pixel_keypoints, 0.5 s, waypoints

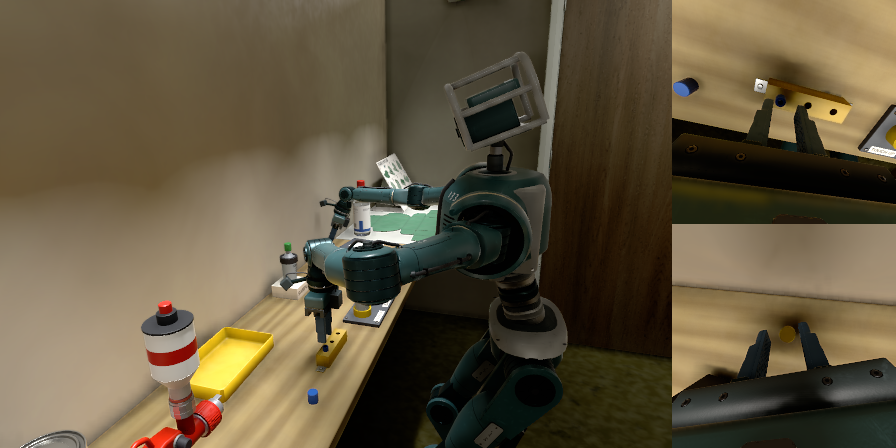R -23 65 1758, -35 89 28, 6 -28 96, 36. L -27 264 1010, 5 96 28, 32 -28 90, 27. Base. Camera 606, -5 -96 -28

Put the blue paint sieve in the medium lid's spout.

R504484502493526502494520502 L486612504491671503485687504 B500500500
